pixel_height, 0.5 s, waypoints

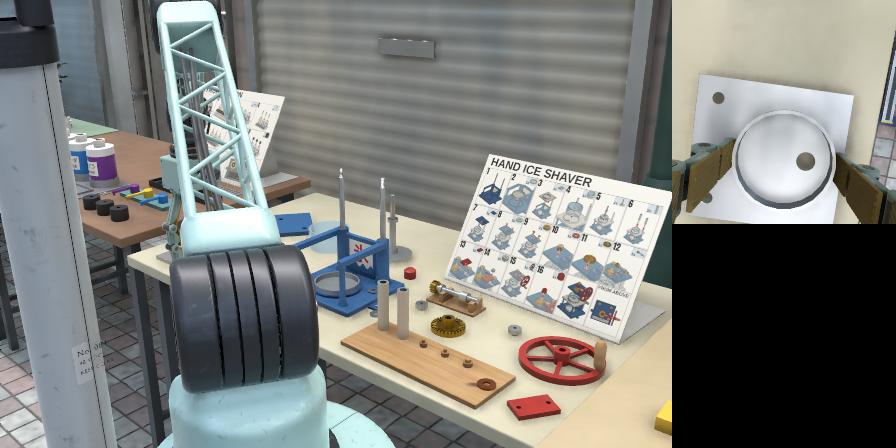R -358 658 1638, 0 100 0, -67 0 -74, 115. Base. Camera 686, -1 35 94, 100 3 0

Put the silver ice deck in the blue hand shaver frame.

R197238055500500500490 B500500500
